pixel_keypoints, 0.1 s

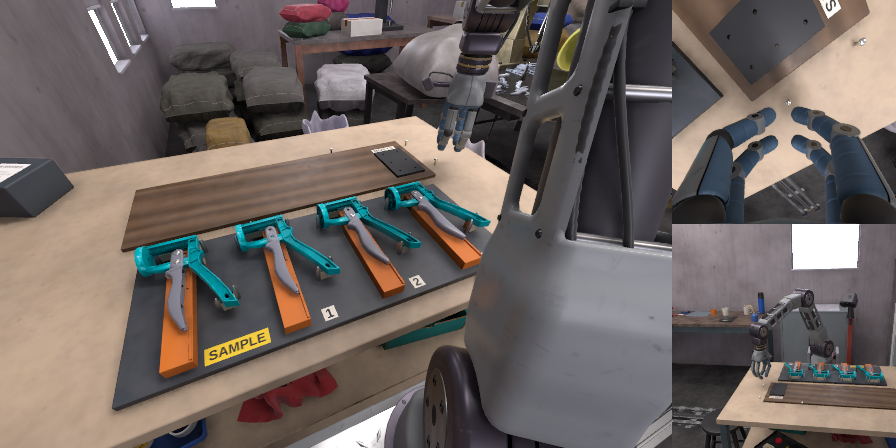R 270 -195 641, 0 74 68, 22 -66 72, 16, tips 18 -16 147, 18 16 147, -18 16 146, -18 -16 146. Base. Head -22 42. Camera 359, 0 -74 -68

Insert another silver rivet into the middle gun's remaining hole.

R626310532612393525610381531t500499500i500500500m500500500r500500500 B500500500
